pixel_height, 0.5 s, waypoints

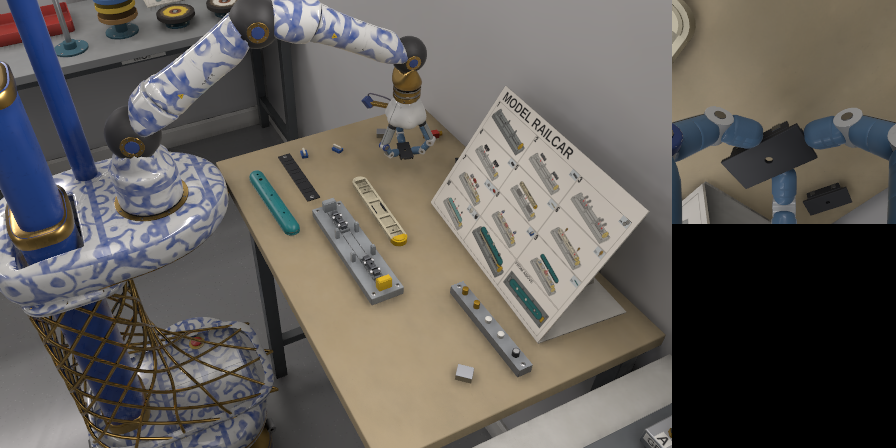R 128 890 1231, 0 100 5, 79 -3 61, 32, tips 0 -24 133, 21 12 132, -21 12 133. Base. Camera 950, -2 67 74, 100 3 0

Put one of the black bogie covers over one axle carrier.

R384197082498481500485t500503499i498498499m504497498 B500500500
